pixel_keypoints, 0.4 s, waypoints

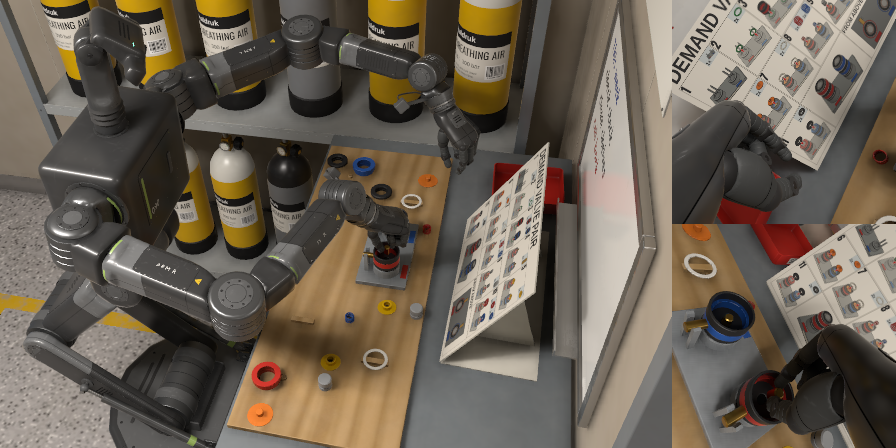R 111 45 1546, 4 71 70, 92 -30 25, 2, tips 15 33 124, 16 57 126, 7 44 72, -10 40 64, -21 39 57. L 268 -132 1623, 5 70 71, -67 -50 55, 6, tips 15 -31 125, 15 -62 126, 6 -44 74, -10 -40 66, -21 -39 60. Base. Camera 2049, -5 -71 -70

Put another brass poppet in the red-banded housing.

R550478507547538507553535506t500502499i500499500m500500500r500500500l500500501 L619349500610407501621417499t499501500i500499499m500500499r500500500l500500500 B500500500
